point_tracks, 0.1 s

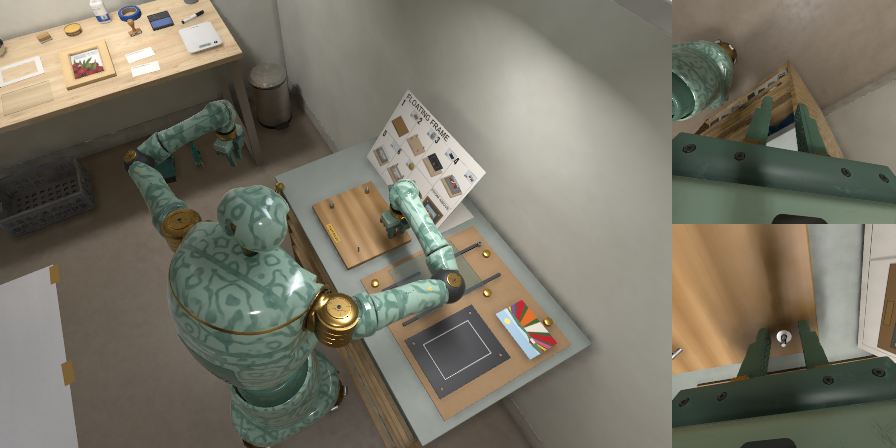R 200 28 1367, 1 55 84, 89 -38 24, 34. L -350 -225 1440, 3 54 84, 36 -79 49, 28. Base. Camera 1201, -2 -54 -84
0: (399.4, 210.7, 1.267)
1: (388.1, 234.6, 1.361)
2: (402.1, 228.3, 1.374)
10: (226.2, 133.7, 1.339)
11: (238.2, 153.7, 1.451)
12: (231.6, 163.4, 1.428)
base: (0.000, 0.000, 0.000)

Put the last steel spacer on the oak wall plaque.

0: (401.0, 207.1, 1.249)
1: (389.4, 231.5, 1.343)
2: (403.7, 225.3, 1.355)
